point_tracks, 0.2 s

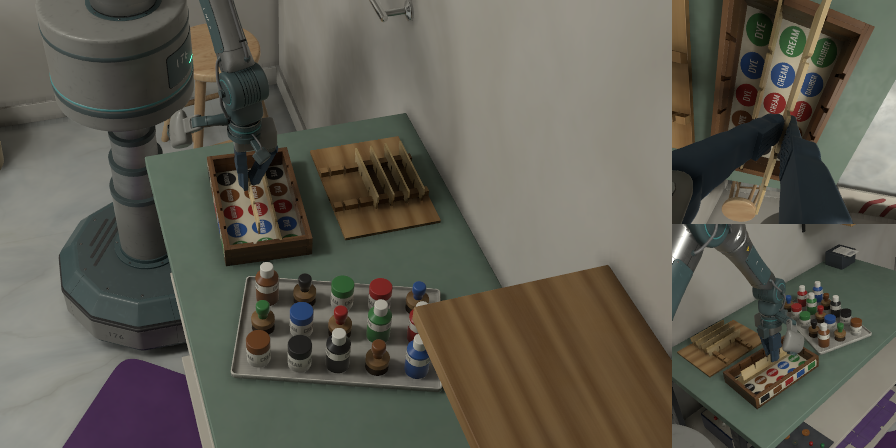R -181 -88 1948, -4 67 74, -97 14 -18, 3. Base. Camera 1432, 4 -70 -72
0: (244.6, 136.5, 1.859)
1: (251.8, 179.3, 1.950)
2: (240.8, 180.8, 1.946)
base: (0.000, 0.000, 0.000)

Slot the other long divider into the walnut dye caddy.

0: (241.3, 139.4, 1.861)
1: (247.7, 182.2, 1.951)
2: (238.0, 183.5, 1.948)
